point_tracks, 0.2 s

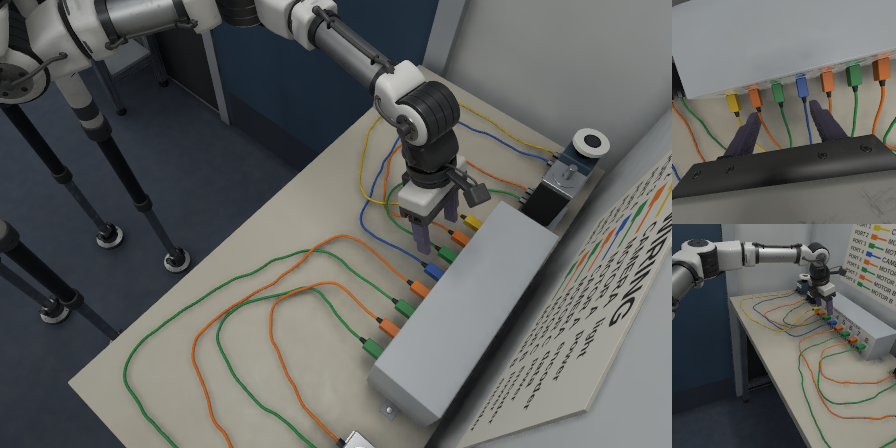R 163 10 751, 22 67 71, -64 65 -41, 69. Camera 751, 5 -50 -86
0: (431.2, 173.7, 0.666)
1: (451.3, 211.6, 0.770)
2: (421.1, 247.8, 0.733)

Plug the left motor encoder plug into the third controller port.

0: (410.6, 147.7, 0.633)
1: (436.3, 189.0, 0.739)
2: (399.5, 230.2, 0.697)
